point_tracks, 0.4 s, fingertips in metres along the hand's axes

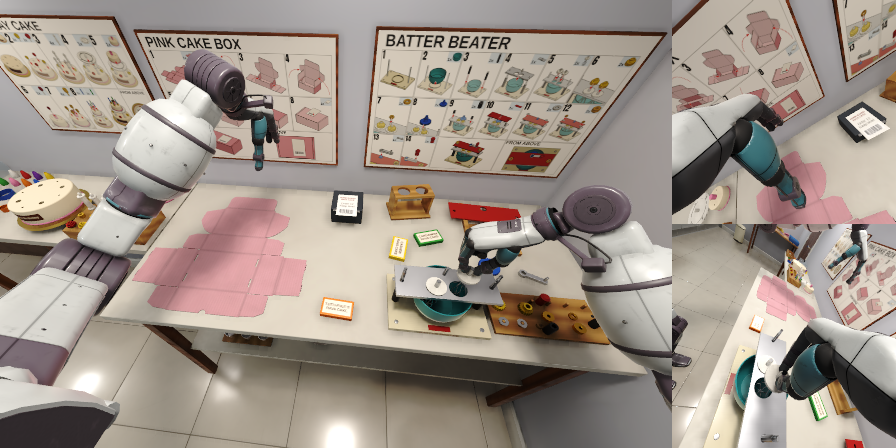R 326 105 623, -2 68 74, -93 -28 24, 0, tips 21 45 153, 24 71 155, 9 55 79. L -199 -211 747, 0 68 73, -12 72 -68, 119, tips 21 13 152, 30 -130 154, 6 -130 154. Base. Camera 748, 0 -68 -73
0: (495.3, 234.7, 0.534)
1: (475.9, 268.3, 0.620)
2: (467.1, 265.6, 0.625)
3 thumb: (0.021, 0.045, 0.153)
4 index: (0.024, 0.071, 0.155)
5 middle: (0.009, 0.055, 0.079)
10: (256.4, 107.1, 0.659)
11: (257.8, 163.1, 0.699)
12: (272.4, 137.2, 0.794)
13 thumb: (0.021, 0.013, 0.152)
14 index: (0.030, -0.130, 0.154)
15 middle: (0.006, -0.130, 0.154)
base: (0.000, 0.000, 0.000)

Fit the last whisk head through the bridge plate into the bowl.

0: (486.3, 247.3, 0.565)
1: (469.1, 277.5, 0.652)
2: (460.7, 274.8, 0.656)
3 thumb: (0.022, 0.055, 0.149)
4 index: (0.026, 0.060, 0.151)
10: (256.2, 107.1, 0.659)
11: (257.7, 163.0, 0.699)
12: (272.3, 137.1, 0.794)
